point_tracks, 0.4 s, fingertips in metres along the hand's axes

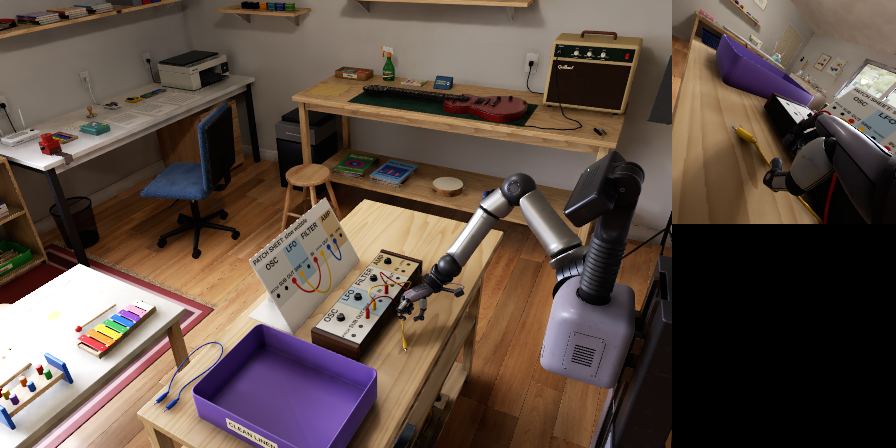R 213 283 1487, -20 97 15, -94 -14 -31, 13, tips 14 21 90, 14 58 92, 5 37 62, -8 34 55. Base. Camera 1068, -4 -85 -52
0: (417.2, 281.1, 1.468)
1: (413.2, 320.7, 1.492)
2: (403.0, 319.8, 1.481)
3 thumb: (0.014, 0.021, 0.090)
4 index: (0.014, 0.058, 0.092)
5 middle: (0.005, 0.037, 0.062)
6 ring: (-0.008, 0.034, 0.055)
base: (0.000, 0.000, 0.000)

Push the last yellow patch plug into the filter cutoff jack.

0: (401.7, 289.1, 1.451)
1: (408.8, 328.4, 1.474)
2: (397.4, 329.6, 1.470)
